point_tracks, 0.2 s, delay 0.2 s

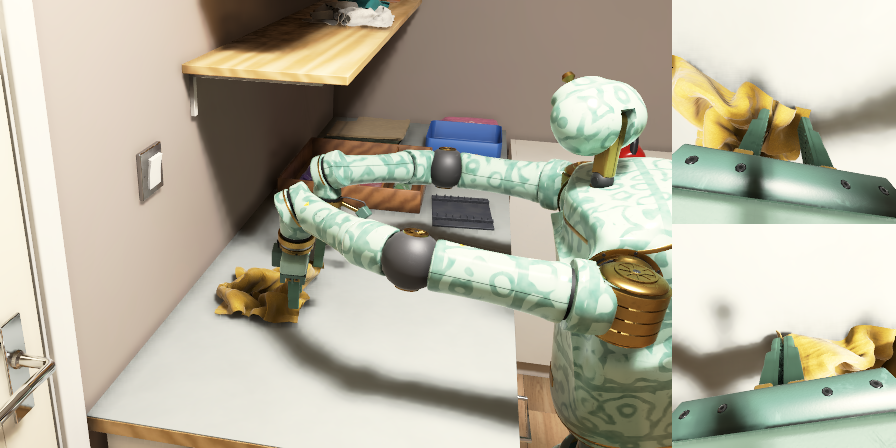R -39 80 1587, -14 91 39, -1 39 -92, 2. L -80 139 1425, -5 82 58, -8 57 -82, 38. Base. Camera 740, 3 -92 -39
0: (324.4, 209.1, 1.540)
1: (317.4, 257.1, 1.598)
2: (317.1, 261.6, 1.577)
10: (295.5, 245.0, 1.356)
11: (292.3, 303.4, 1.401)
12: (296.1, 284.4, 1.448)
base: (0.000, 0.000, 0.000)

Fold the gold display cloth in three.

0: (324.3, 209.5, 1.540)
1: (317.3, 257.4, 1.597)
2: (317.0, 262.1, 1.576)
10: (295.6, 246.5, 1.358)
11: (292.4, 304.8, 1.403)
12: (296.1, 285.7, 1.450)
